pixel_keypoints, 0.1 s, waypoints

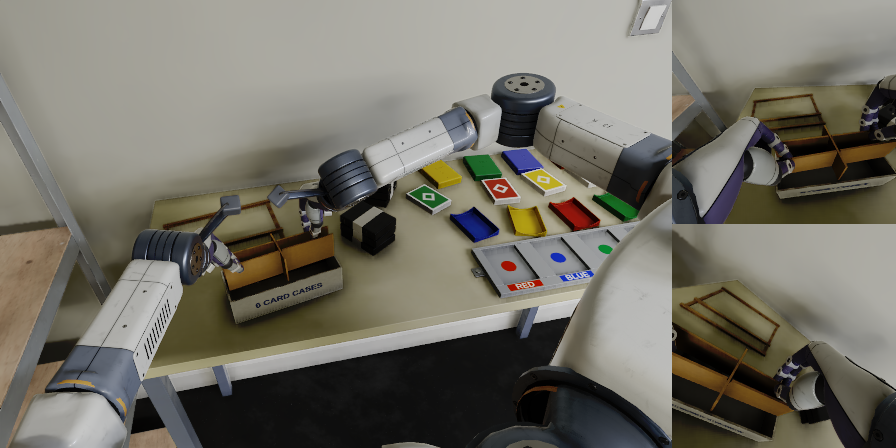R -45 13 858, -7 73 68, -34 -65 68, 0, tips 15 41 124, 23 53 125, 7 53 125, -10 43 56, -22 42 51. L -180 74 793, 43 49 76, 57 50 -65, 0, tips 17 -41 124, 19 -53 125, 6 -45 63, -10 -43 56, -22 -42 51. Base. Camera 671, -3 -78 -63

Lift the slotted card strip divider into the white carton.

R479436501478517498474503503t502518492i498491497m499489494r500500500l500500500 L352515503t504482493i501519491m500500500r500500500l500500500 B500500500
